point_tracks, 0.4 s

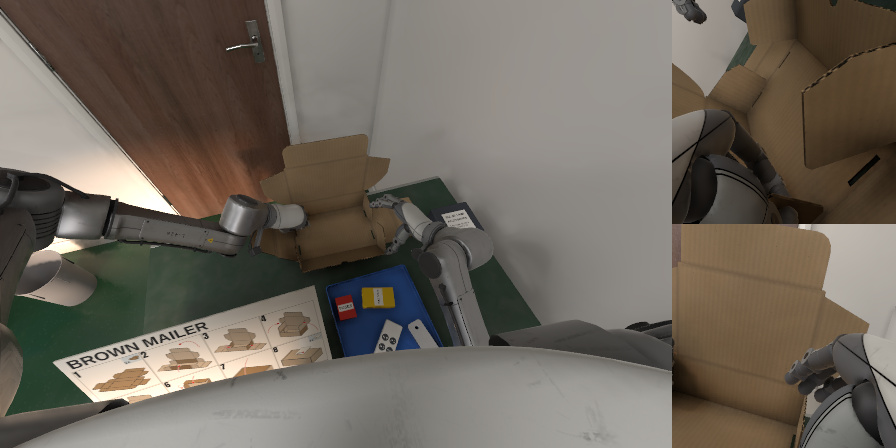R 118 12 703, -51 31 80, -18 -95 26, 104, tips 8 -14 131, 25 117 132, 7 118 133, -11 118 129. L -127 12 815, -10 22 97, -96 23 -15, 0, tips 19 -44 122, 20 -58 123, 7 -49 66, -11 -46 60. Base. Head -9 57. Camera 728, 0 -54 -84
0: (412.9, 211.6, 0.606)
1: (384.6, 250.1, 0.687)
2: (374.2, 205.6, 0.718)
3: (0.008, -0.014, 0.131)
4: (0.025, 0.117, 0.132)
5: (0.007, 0.118, 0.133)
6: (-0.011, 0.118, 0.129)
10: (291.3, 217.6, 0.698)
11: (290.6, 227.8, 0.813)
12: (297.0, 226.3, 0.816)
13: (0.019, -0.044, 0.122)
14: (0.020, -0.058, 0.123)
15: (0.007, -0.049, 0.066)
16: (-0.011, -0.046, 0.060)
base: (0.000, 0.000, 0.000)
head: (-0.150, 1.001)

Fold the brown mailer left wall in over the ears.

0: (414.0, 213.6, 0.605)
1: (383.6, 250.8, 0.685)
2: (376.0, 206.1, 0.718)
3: (0.008, -0.015, 0.130)
10: (290.9, 218.9, 0.704)
11: (290.2, 229.1, 0.819)
12: (296.7, 227.5, 0.822)
13: (0.023, -0.065, 0.112)
14: (0.023, -0.040, 0.112)
15: (0.007, -0.049, 0.068)
head: (-0.152, 1.001)
